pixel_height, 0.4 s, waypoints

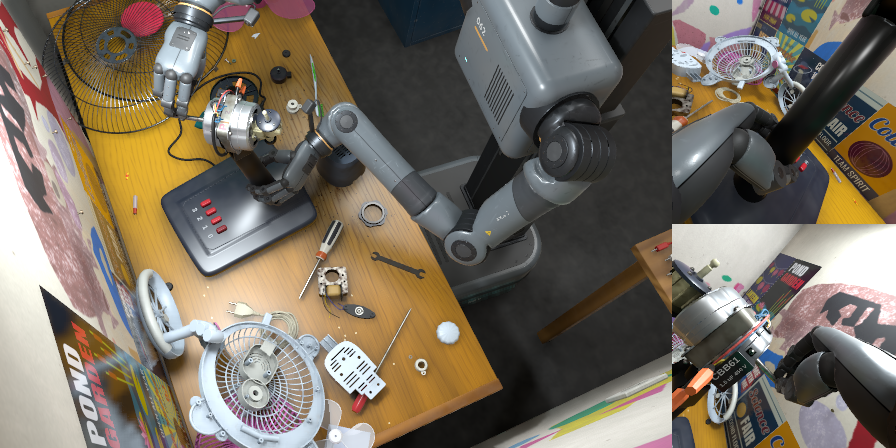R -228 981 608, -22 86 -47, -19 -51 -84, 0, tips 16 43 122, 24 55 124, 6 53 124, -13 42 61. L -123 1259 620, -91 41 4, 1 -8 100, 34, tips 17 -25 123, 26 -74 124, 6 -77 124, -16 -80 121. Base. Camera 1384, 3 93 38, 100 -4 0

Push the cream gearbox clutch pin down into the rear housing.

R179109399501500501511t500489502i501507501m500509501r500499505 L254175124500500501488t500501500i500499500m500499500r500499500 B500500500
